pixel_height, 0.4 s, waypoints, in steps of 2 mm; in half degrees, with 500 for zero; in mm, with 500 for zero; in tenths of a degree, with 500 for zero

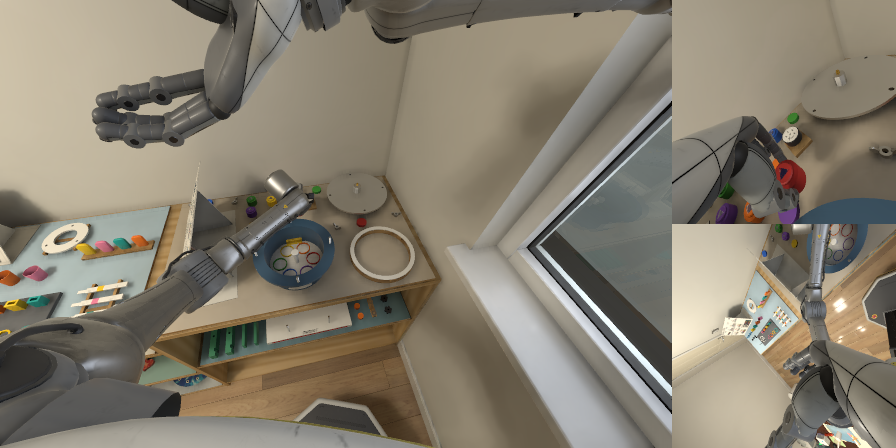R -175 41 210, -92 -22 -33, -28 95 13, 104, tips 9 -10 133, 25 112 135, 6 113 135, -11 113 131. L -143 684 673, 0 100 1, -3 1 -100, 23, tips 14 -23 134, 16 -75 135, 7 -48 68, -12 -47 60. Base. Camera 1629, 0 76 65, 100 0 0

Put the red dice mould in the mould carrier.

R076028794t500500500i500500500m500500500r500500500 L302216489499492500485t499488498i501512497m500500500r500500500 B500500500
